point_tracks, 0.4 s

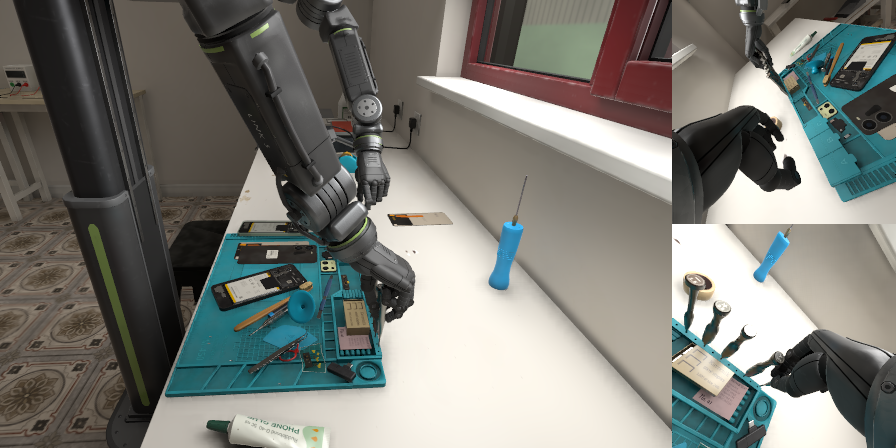R 66 122 529, -5 92 40, 100 2 8, 0, tips 13 31 105, 19 39 104, 6 46 106, -8 35 52, -18 33 47. L 58 -36 814, -8 89 45, -19 -45 87, 14, tips 14 -21 91, 14 -59 92, 5 -37 63, -8 -33 55, -18 -33 50. Base. Camera 1180, 2 -89 -45
0: (391.6, 232.5, 0.482)
1: (375.0, 310.0, 0.528)
2: (389.1, 310.1, 0.530)
3: (0.013, 0.031, 0.105)
4: (0.019, 0.039, 0.104)
5: (0.006, 0.046, 0.106)
6: (-0.008, 0.035, 0.052)
7: (-0.018, 0.033, 0.047)
10: (368.4, 151.8, 0.761)
11: (359.9, 202.9, 0.829)
12: (363.9, 209.5, 0.799)
13: (0.014, -0.021, 0.091)
14: (0.014, -0.059, 0.092)
15: (0.005, -0.037, 0.063)
16: (-0.008, -0.033, 0.055)
17: (-0.018, -0.033, 0.050)
base: (0.000, 0.000, 0.000)

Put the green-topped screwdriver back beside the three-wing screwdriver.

0: (391.4, 235.5, 0.483)
1: (374.9, 312.6, 0.530)
2: (388.9, 312.6, 0.532)
3: (0.012, 0.035, 0.104)
4: (0.019, 0.038, 0.104)
5: (0.005, 0.043, 0.104)
10: (368.4, 151.9, 0.761)
11: (359.9, 202.9, 0.829)
12: (363.9, 209.5, 0.800)
13: (0.014, -0.020, 0.091)
14: (0.014, -0.058, 0.092)
17: (-0.018, -0.032, 0.050)
